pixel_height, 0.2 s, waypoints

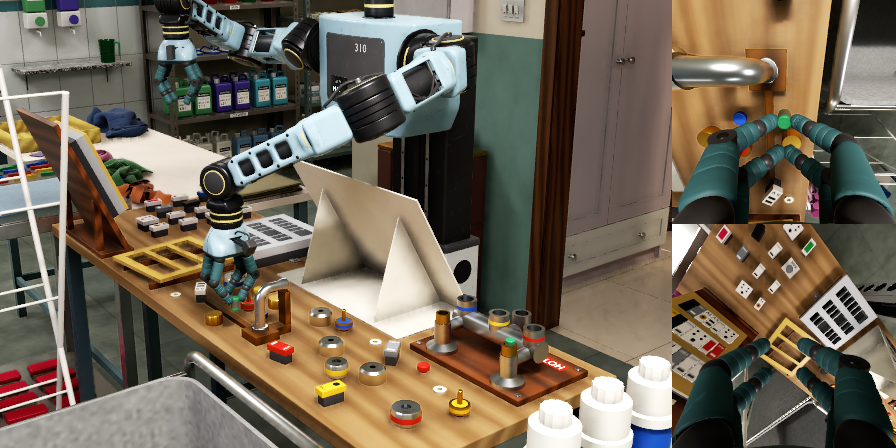R -363 329 1990, 0 100 0, 99 0 -16, 27, tips 19 -22 131, 19 22 131, -19 22 131, -19 -22 131. L -201 611 1485, 0 100 0, -81 0 -59, 10, tips 19 13 130, 19 -13 131, -19 -6 128, -19 6 128. Base. Camera 684, 0 31 95, 100 1 0

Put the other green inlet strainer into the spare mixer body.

R179096355t500500500i500500500m500500500r500500500 L224282092500496500490t500490496i500515493m500508496r500492496 B500500500
